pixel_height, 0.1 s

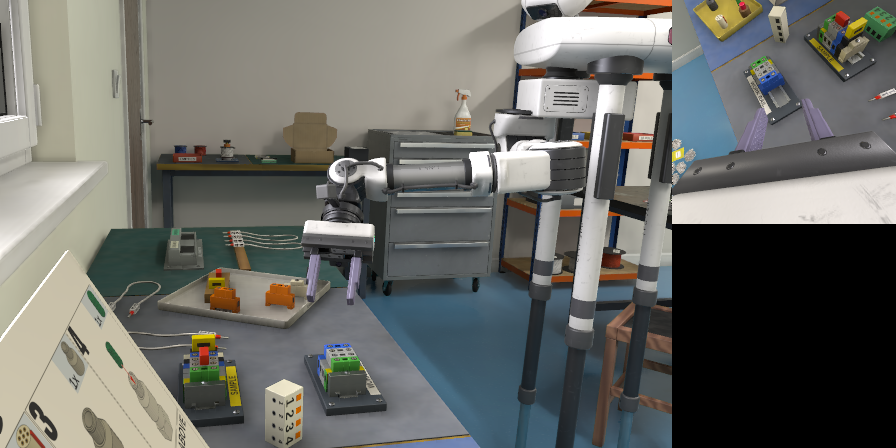R 3 300 888, -10 66 -74, -99 0 13, 49. Base. Camera 396, 1 21 98, 100 -3 0

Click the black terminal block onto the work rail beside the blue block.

R329286096501520499500
